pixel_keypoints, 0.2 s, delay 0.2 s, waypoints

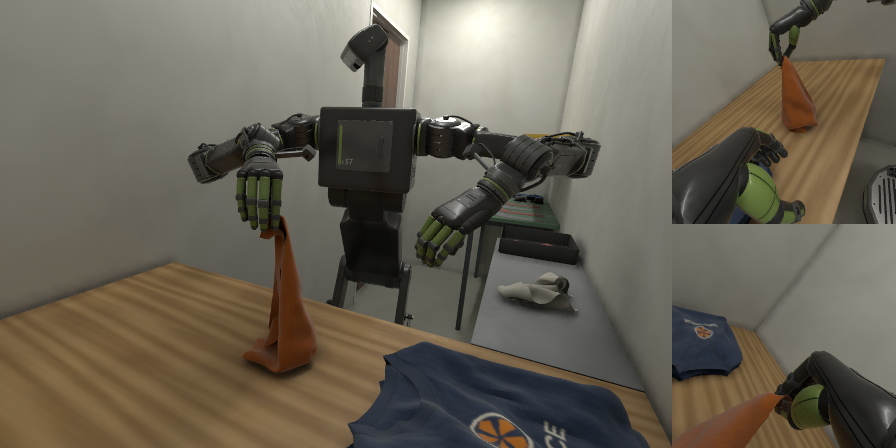R -114 -1 609, 5 98 -18, 22 -19 -96, 0, tips 12 41 124, 22 48 125, 3 49 126, -13 47 122, -28 49 109. L 195 52 667, -18 85 49, 89 -7 44, 60, tips 15 -9 125, 21 -84 126, 4 -84 125, -12 -84 121, -28 -87 109. Base. Camera 405, 4 -97 -23

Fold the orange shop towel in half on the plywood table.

R435410482436510485437507476t508535481i497480490m502488494r500501500l500501500 L623456499615536499585543501t500500500i500500500m500500500r500500500l500500500
